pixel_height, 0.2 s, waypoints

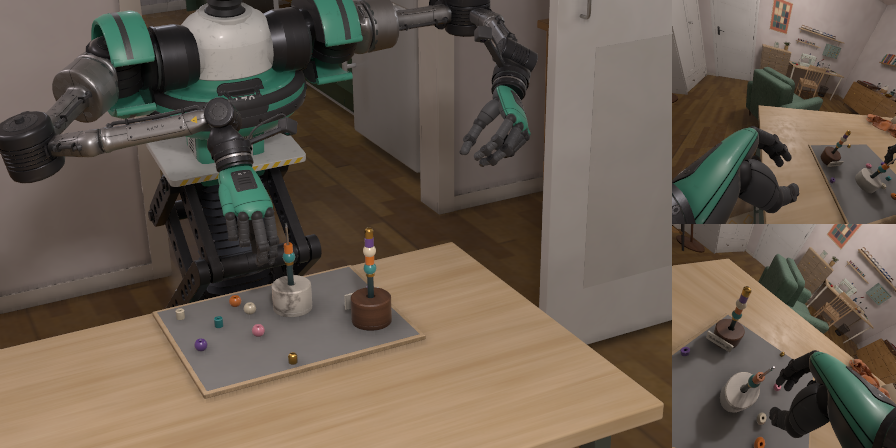R -154 765 1600, 0 100 0, 35 0 -94, 30, tips 15 24 125, 24 69 126, 7 69 125, -10 41 63, -22 40 58. L 207 682 1785, -67 64 -36, -48 -1 88, 31, tips 15 -24 125, 24 -70 125, 6 -70 125, -10 -40 66, -21 -39 60. Base. Camera 884, -2 41 91, 100 4 0

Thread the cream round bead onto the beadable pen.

R253265094501537500499t500499500i500500500m500500500r500500501l500500500 L475151201500500500499i500501500m500500500r500500500l501500501
